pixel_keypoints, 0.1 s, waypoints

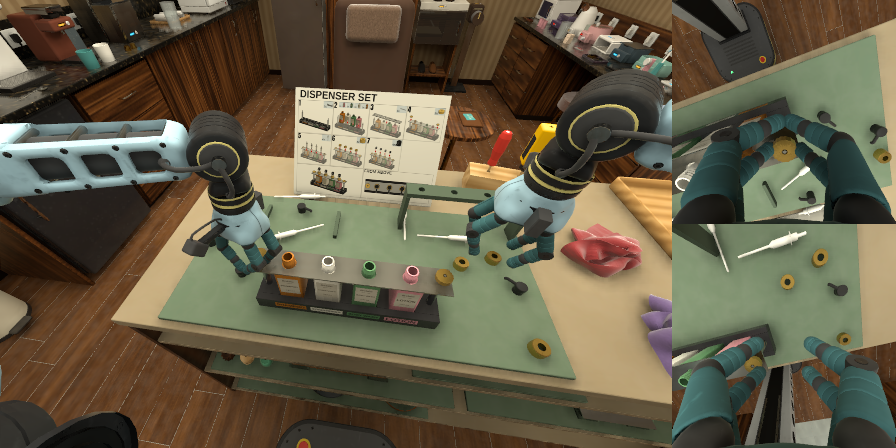R 258 36 419, -1 63 78, 92 30 -24, 41, tips 19 -29 131, 19 28 131, -19 28 131, -19 -29 131. L -152 66 465, -4 72 69, -88 -35 31, 0, tips 19 7 128, 19 -6 127, -19 -17 131, -19 19 131. Base. Camera 546, 0 -67 -74

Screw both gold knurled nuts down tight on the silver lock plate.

R680462515618534502658541526t500500500i500501500m500501500r500499500 L401477498411550499420556499t500498499i500504498m500517493r500483494 B501501500
